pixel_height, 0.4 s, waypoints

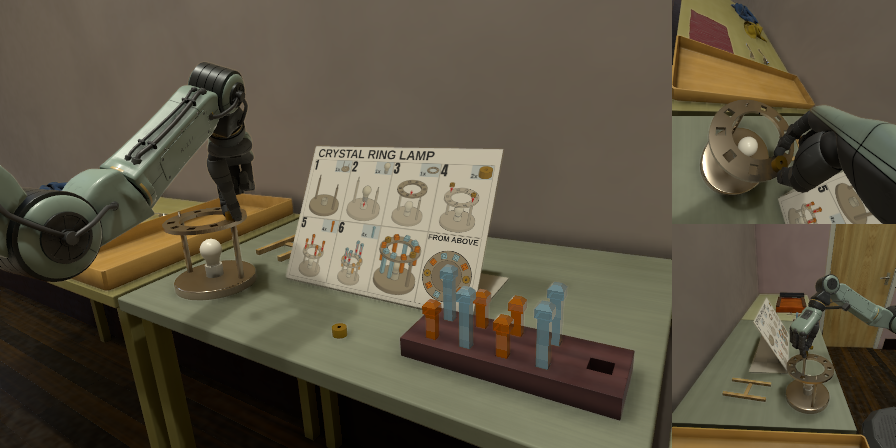R -226 236 919, 0 100 0, -14 0 99, 4, tips 9 40 149, 30 71 150, 9 54 84, -13 50 75. Base. Camera 397, -3 29 96, 100 9 0

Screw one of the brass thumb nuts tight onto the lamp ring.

R230209161500500500496t514508497i492494497m500500499r500500500 B500500500
